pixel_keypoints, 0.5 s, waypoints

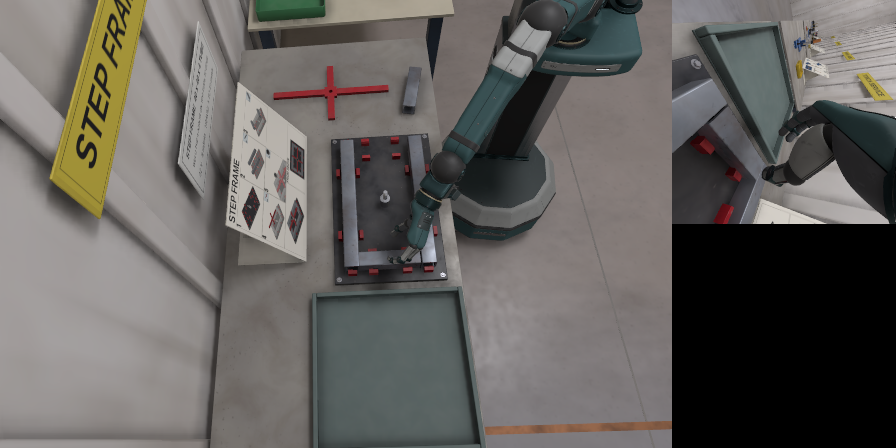R 148 55 1143, -55 39 74, -5 87 -49, 54, tips 15 12 124, 21 81 125, 4 81 126. Base. Camera 2040, -7 -42 -90

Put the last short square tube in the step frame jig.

R594475483572496492566526490t500500500i500500500m500501500 B500500500
